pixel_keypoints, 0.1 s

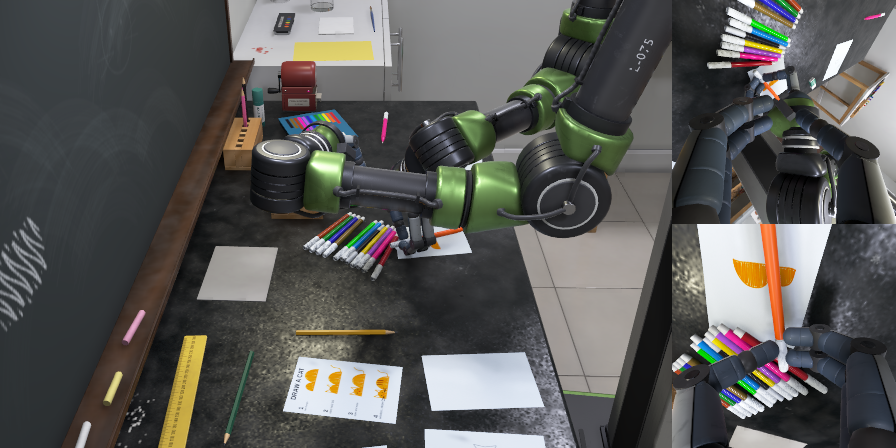R 120 35 1273, -2 81 58, 41 54 -74, 4, tips 0 -13 129, 12 8 131, -12 8 131. L 36 -64 1146, 45 28 84, 8 -96 28, 22, tips 0 20 145, 12 -19 147, -12 -19 147. Base. Camera 734, -2 -84 -54

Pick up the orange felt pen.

R573415508567510494571516495t500503499i500498499m500498499 L486394500523415501522458499t500500500i500500500m500500500 B500500500
